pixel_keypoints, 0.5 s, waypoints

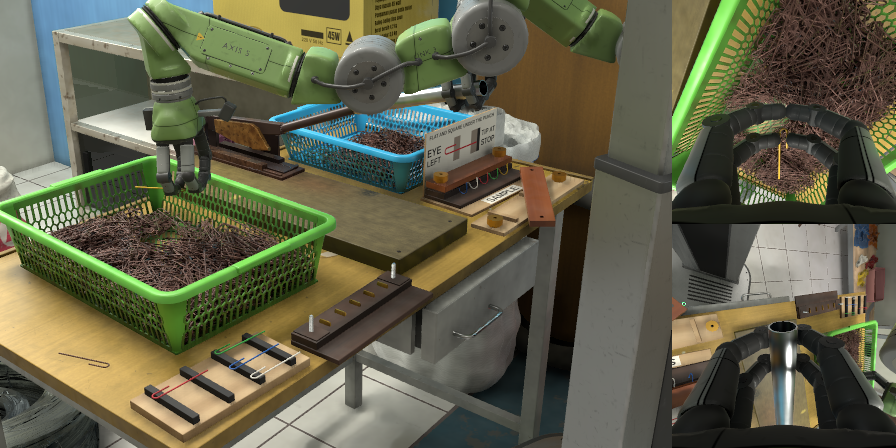R 204 -194 1357, -13 98 -15, -65 -20 -73, 0, tips 19 -8 146, 18 1 144, -18 3 145, -18 -5 146. L -225 -50 1322, 10 92 39, -11 40 -91, 0, tips 18 8 130, 18 -5 130, -18 -11 131, -18 11 131. Base. Camera 621, -1 -91 -41

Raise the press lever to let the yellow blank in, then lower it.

R631178500626285492617275490t500531478i500461467m500459465r500543464 L352309576354418573365415565t500499499i500502499m500504498r500496498 B500500500
